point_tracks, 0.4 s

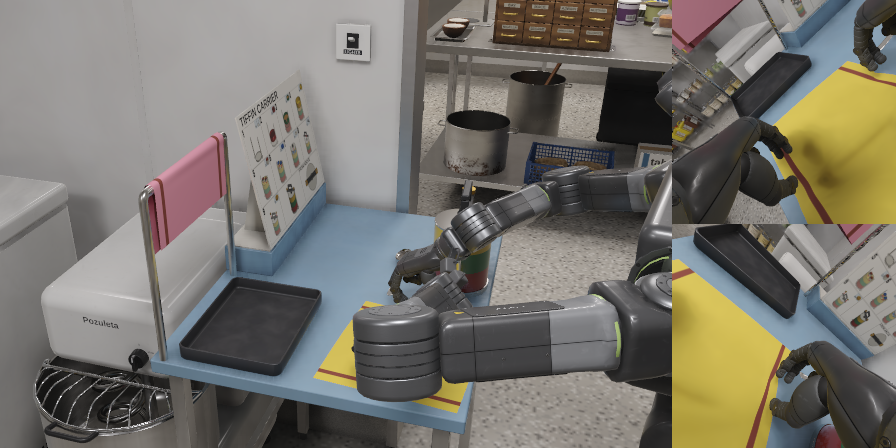R 154 155 1431, 2 84 54, -91 -21 36, 29, tips 15 25 124, 24 69 125, 6 69 125, -10 40 66, -22 39 59. L 83 248 1247, 2 85 53, 84 27 -47, 31, tips 14 -24 124, 24 -69 126, 6 -70 126, -10 -40 66, -21 -39 59. Base. Camera 1642, 0 -89 -45
0: (415.3, 251.7, 1.366)
1: (424.4, 304.3, 1.422)
2: (401.2, 298.2, 1.440)
3: (0.015, 0.025, 0.124)
4: (0.024, 0.069, 0.125)
5: (0.006, 0.069, 0.125)
6: (-0.010, 0.040, 0.066)
7: (-0.022, 0.039, 0.059)
10: (384.2, 312.1, 1.184)
11: (395.8, 372.1, 1.235)
12: (370.2, 361.3, 1.259)
13: (0.014, -0.024, 0.124)
14: (0.024, -0.069, 0.126)
15: (0.006, -0.070, 0.126)
16: (-0.010, -0.040, 0.066)
17: (-0.021, -0.039, 0.059)
base: (0.000, 0.000, 0.000)

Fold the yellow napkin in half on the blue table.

0: (418.3, 252.8, 1.364)
1: (429.9, 306.6, 1.418)
2: (400.8, 298.9, 1.439)
3: (0.015, 0.018, 0.124)
4: (0.024, 0.075, 0.125)
5: (0.006, 0.075, 0.125)
10: (386.0, 312.7, 1.185)
11: (399.6, 374.6, 1.232)
12: (368.4, 360.8, 1.262)
13: (0.015, -0.017, 0.124)
14: (0.024, -0.076, 0.125)
15: (0.006, -0.076, 0.125)
